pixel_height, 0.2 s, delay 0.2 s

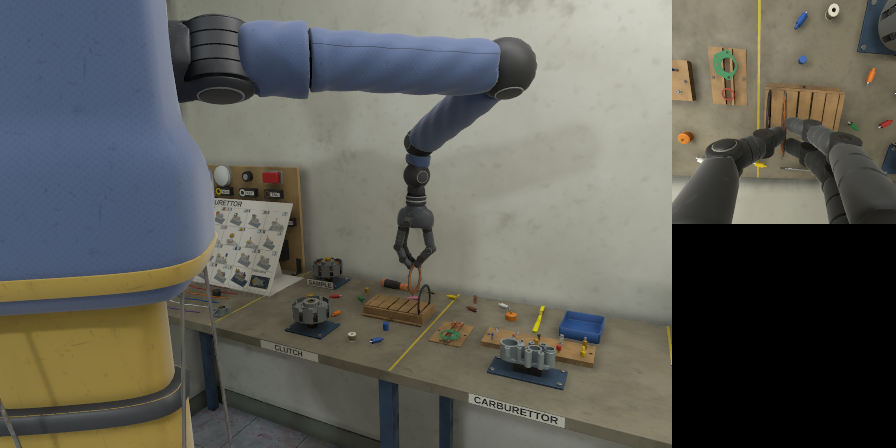R 219 451 1417, -2 100 3, -86 -4 51, 0, tips 0 -9 176, 15 10 178, -15 10 177. Base. Camera 632, -1 22 97, 100 4 0

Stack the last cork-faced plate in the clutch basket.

R404245235510505511500t500522487i500483491m500483492 B500500500
